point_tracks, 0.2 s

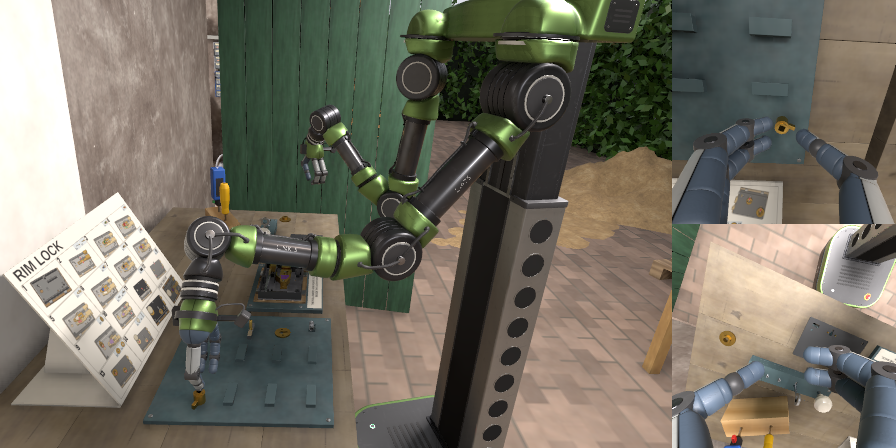R -81 -141 1518, -6 93 37, 49 35 -80, 37, tips 0 -28 130, 12 27 131, -12 27 130. L -234 263 787, -5 93 37, -2 37 -93, 25, tips 0 22 145, 12 -21 146, -12 -21 146. Base. Camera 616, 6 -93 -37
0: (312.6, 146.5, 1.474)
1: (307.4, 179.3, 1.541)
2: (315.0, 183.8, 1.495)
3: (0.000, -0.028, 0.130)
4: (0.012, 0.027, 0.131)
5: (-0.012, 0.027, 0.130)
10: (197.5, 314.2, 0.743)
11: (198.1, 381.4, 0.766)
12: (205.6, 364.0, 0.808)
13: (0.000, 0.022, 0.145)
14: (0.012, -0.021, 0.146)
15: (-0.012, -0.021, 0.146)
base: (0.000, 0.000, 0.000)

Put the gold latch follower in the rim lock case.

0: (312.7, 146.5, 1.474)
1: (307.6, 179.2, 1.541)
2: (315.1, 183.8, 1.495)
4: (0.012, 0.027, 0.130)
5: (-0.012, 0.026, 0.130)
10: (192.7, 317.6, 0.746)
11: (192.6, 384.3, 0.769)
12: (200.7, 366.7, 0.812)
